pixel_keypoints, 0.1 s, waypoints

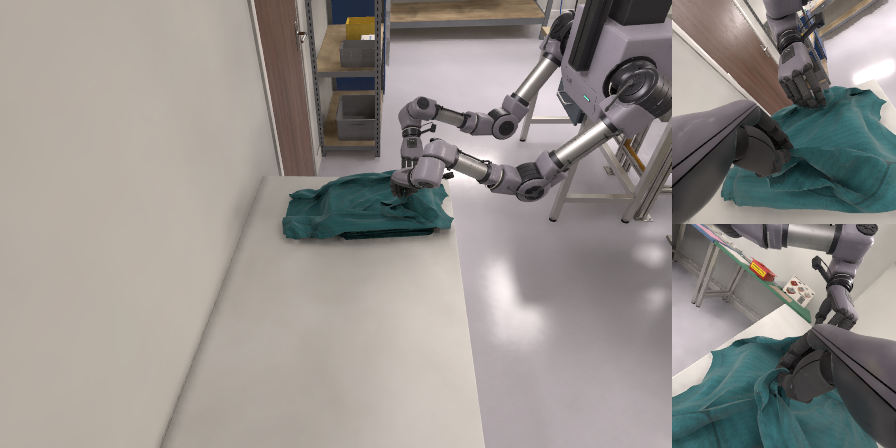R 284 -165 1552, 5 90 44, -5 44 -89, 0, tips 15 49 120, 22 59 126, 5 59 126, -11 52 122, -29 53 109. L 229 -96 1422, 0 63 78, 37 72 -58, 0, tips 14 -48 121, 21 -57 126, 5 -57 125, -11 -50 122, -29 -52 110. Base. Camera 1868, -6 -74 -67

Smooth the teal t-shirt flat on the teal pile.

R580383500579432494579434494t506528482i498474488m500487493r500501499l500500500 L582414470577458474574450474t507468479i498525488m500513494r500500500l499499500 B499500500
